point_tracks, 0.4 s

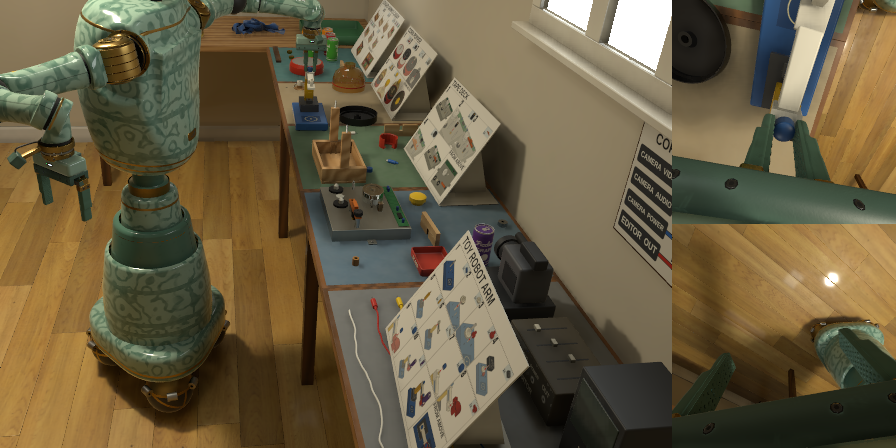R -571 -38 1480, -5 86 50, -85 -30 44, 110. L -97 -585 2614, -7 86 51, -99 0 -13, 21. Base. Camera 982, 6 -87 -50
0: (57.3, 153.6, 1.420)
1: (86.9, 214.4, 1.452)
2: (45.2, 196.6, 1.508)
10: (310.7, 35.2, 2.553)
11: (303.7, 66.8, 2.612)
12: (314.5, 67.2, 2.617)
base: (0.000, 0.000, 0.000)

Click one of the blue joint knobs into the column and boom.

0: (57.0, 153.9, 1.420)
1: (86.7, 214.7, 1.452)
2: (44.9, 196.9, 1.508)
10: (310.6, 35.6, 2.553)
11: (301.9, 67.2, 2.611)
12: (316.2, 67.6, 2.618)
